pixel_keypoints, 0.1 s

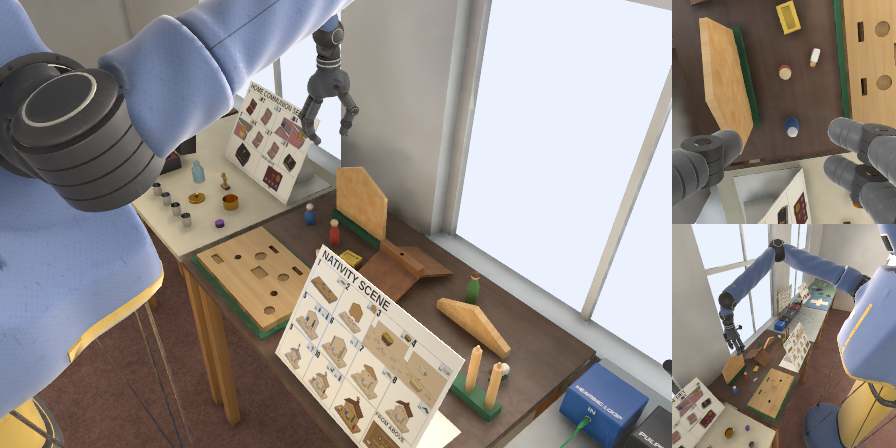R -18 -246 1479, 0 80 60, -91 25 -34, 61, tips 0 -42 177, 15 42 178, -15 42 178. Base. Camera 1048, -1 -80 -60

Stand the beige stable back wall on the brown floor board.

R502306515514363514491373514t500505500i500495500m500495500 B500500500
